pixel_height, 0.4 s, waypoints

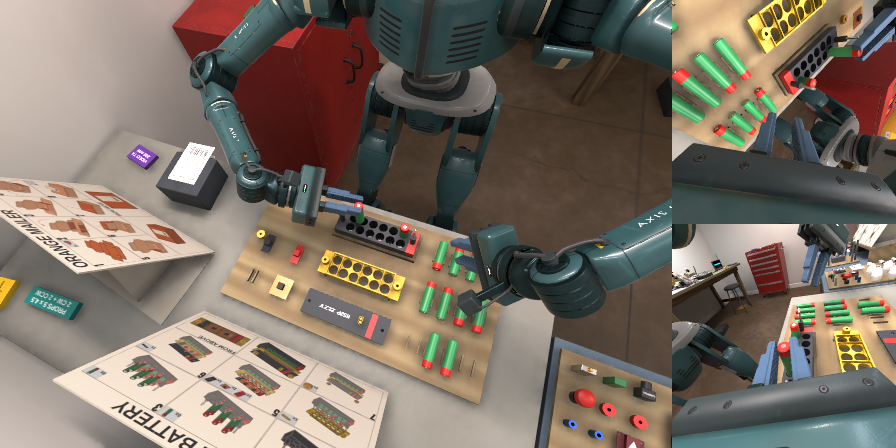R -27 583 323, 95 29 -14, -15 0 -99, 17. L 158 570 211, -31 80 51, -24 -59 77, 23. Base. Camera 701, -10 89 44, 99 11 0

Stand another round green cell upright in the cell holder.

R355206113500500500484 L482274096490450440500 B500500500
